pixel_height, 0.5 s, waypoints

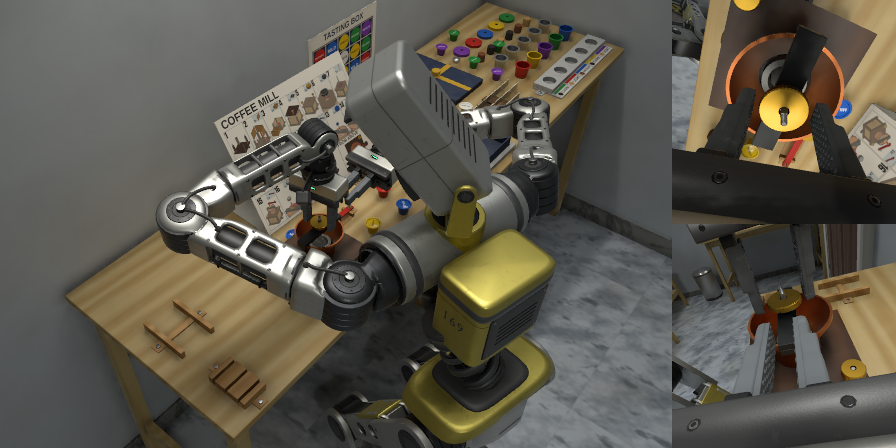R 19 942 1047, -63 17 -76, -77 1 64, 17. L -34 950 982, 0 100 0, -86 0 52, 47. Base. Camera 1140, 0 70 71, 100 0 0

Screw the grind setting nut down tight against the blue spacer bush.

R344195198501500499500 L318219190500366500500 B500500500
